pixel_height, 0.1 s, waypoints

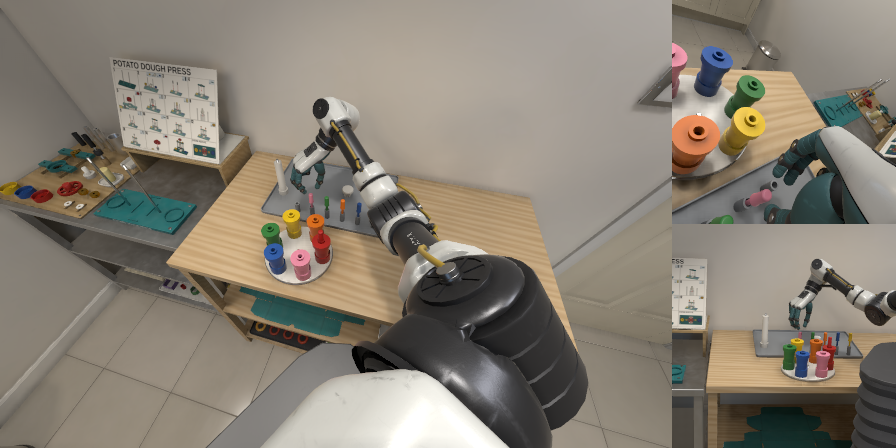R -75 520 577, 0 100 0, -95 0 -33, 27, tips 15 26 124, 24 67 125, 6 68 125, -10 40 66, -21 39 59. Base. Head -44 50. Camera 648, 0 77 64, 100 -1 0

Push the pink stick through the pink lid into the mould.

R309187124500499500501t500500500i500501500r500500499l499500500 B499500500 E503498
